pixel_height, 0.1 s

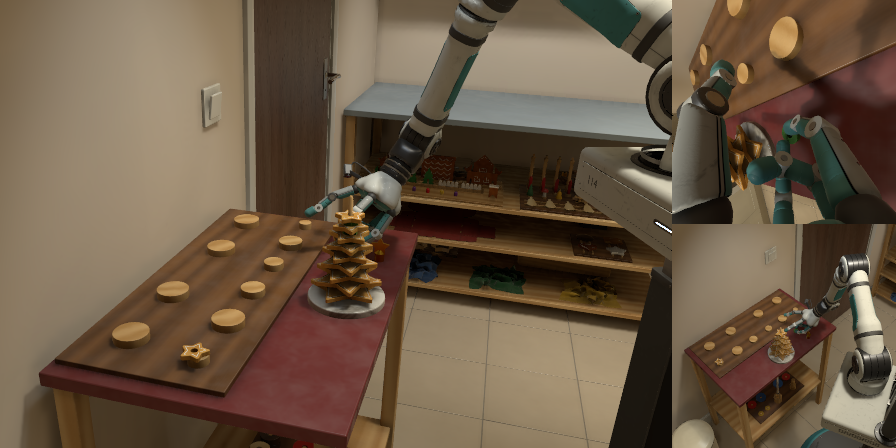R 44 514 1165, -55 76 -36, 83 53 -16, 71, tips 0 -93 146, 13 -5 146, -12 -17 93, -10 12 148, -86 -28 147. Base. Camera 566, 1 38 92, 100 -4 0

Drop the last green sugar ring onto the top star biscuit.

R347236056500499500485i494503497m500500500r506495496l500500500
